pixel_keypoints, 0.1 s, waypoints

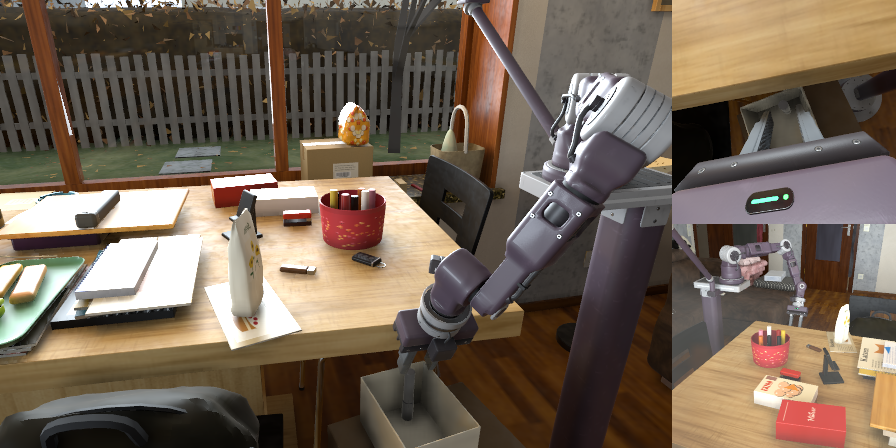R 137 234 767, -9 66 74, 98 -8 19, 38. Camera 1211, -1 -93 -37

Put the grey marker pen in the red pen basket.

R596657513562712511594705511
